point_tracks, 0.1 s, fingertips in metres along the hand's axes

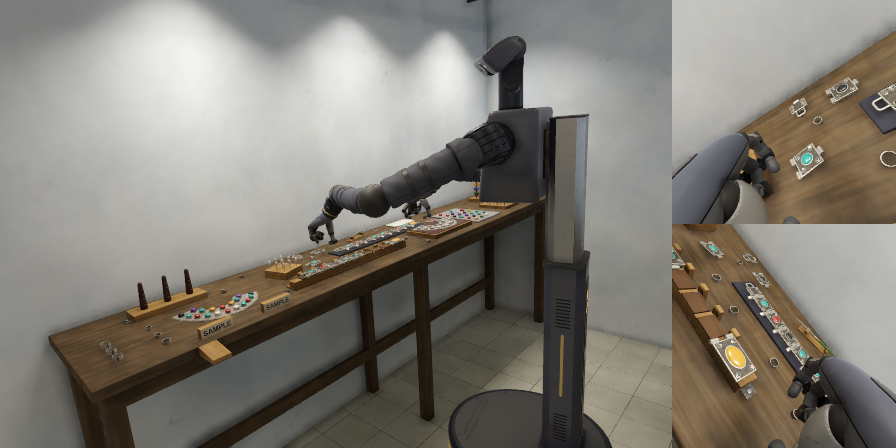R 343 -18 1842, 9 97 22, -92 0 39, 29, tips 16 17 107, 16 77 108, 7 44 75, -10 40 66, -22 39 60. L -45 79 1640, 9 97 22, 80 6 -60, 30, tips 16 -16 107, 16 -79 108, 6 -44 74, -10 -40 66, -21 -39 60. Base. Camera 521, -9 -97 -22
0: (415.1, 190.6, 1.816)
1: (422.3, 218.7, 1.833)
2: (410.7, 218.7, 1.852)
3 thumb: (0.016, 0.017, 0.107)
4 index: (0.016, 0.077, 0.108)
5 middle: (0.007, 0.044, 0.075)
6 ring: (-0.010, 0.040, 0.066)
7 little: (-0.022, 0.039, 0.060)
10: (319.9, 212.8, 1.614)
11: (328.4, 244.7, 1.625)
12: (317.9, 243.5, 1.655)
13 thumb: (0.016, -0.016, 0.107)
14 index: (0.016, -0.079, 0.108)
15 middle: (0.006, -0.044, 0.074)
16 ring: (-0.010, -0.040, 0.066)
17 little: (-0.021, -0.039, 0.060)
base: (0.000, 0.000, 0.000)

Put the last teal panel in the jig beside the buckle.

0: (415.1, 190.6, 1.816)
1: (422.5, 218.7, 1.833)
2: (410.9, 218.8, 1.851)
3 thumb: (0.017, 0.016, 0.107)
4 index: (0.017, 0.077, 0.108)
7 little: (-0.021, 0.039, 0.059)
10: (312.3, 215.1, 1.654)
11: (320.5, 246.2, 1.666)
12: (310.1, 245.1, 1.695)
13 thumb: (0.016, -0.016, 0.108)
17 little: (-0.022, -0.039, 0.059)
